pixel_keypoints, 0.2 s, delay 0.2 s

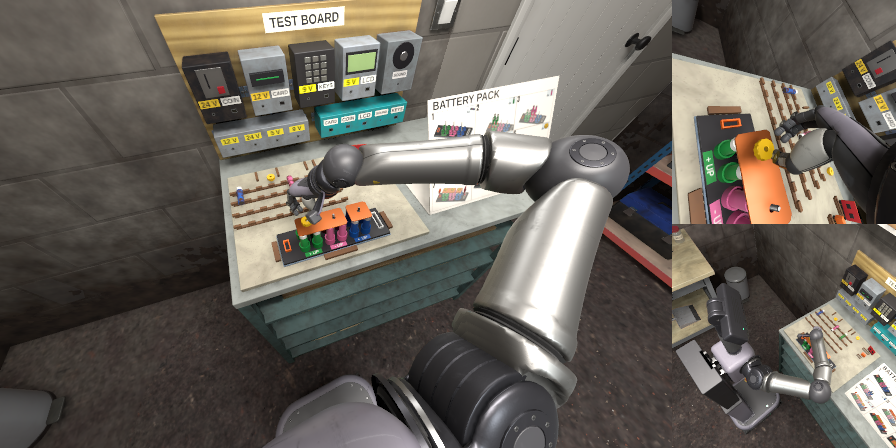R -73 -24 569, 0 61 79, -81 -46 36, 17, tips 8 29 102, 20 59 105, 5 58 105, -8 36 46. Base. Head -25 52. Camera 1385, 0 -61 -79

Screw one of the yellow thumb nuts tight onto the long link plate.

R464434483478499481462485490t507487503i500500500m500500500r500500500 B500500500
